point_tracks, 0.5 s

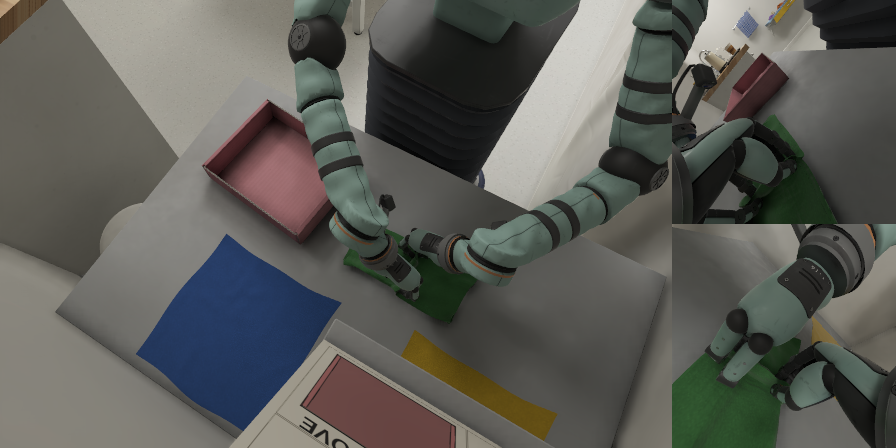R 122 112 796, 3 36 93, 75 61 -26, 0, tips 14 35 102, 18 47 104, 4 49 104. L 160 56 817, 3 36 93, 85 48 -21, 0, tips 13 -36 102, 18 -47 104, 3 -48 104. Base. Camera 1598, -3 -36 -93
0: (408.3, 265.3, 0.685)
1: (395.8, 279.1, 0.799)
2: (404.3, 286.1, 0.794)
3: (0.014, 0.035, 0.102)
4: (0.018, 0.047, 0.104)
5: (0.004, 0.049, 0.104)
10: (429.3, 230.4, 0.705)
11: (422.9, 254.6, 0.814)
12: (413.6, 249.5, 0.819)
13: (0.013, -0.036, 0.102)
14: (0.018, -0.047, 0.104)
15: (0.003, -0.048, 0.104)
base: (0.000, 0.000, 0.000)

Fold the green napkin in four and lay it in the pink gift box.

0: (408.9, 262.9, 0.671)
1: (396.1, 277.2, 0.785)
2: (404.6, 284.2, 0.780)
3: (0.014, 0.044, 0.099)
4: (0.017, 0.039, 0.101)
5: (0.004, 0.045, 0.103)
10: (431.0, 226.9, 0.691)
11: (424.4, 252.1, 0.800)
12: (414.7, 246.8, 0.804)
13: (0.014, -0.045, 0.099)
14: (0.017, -0.039, 0.101)
15: (0.003, -0.046, 0.102)
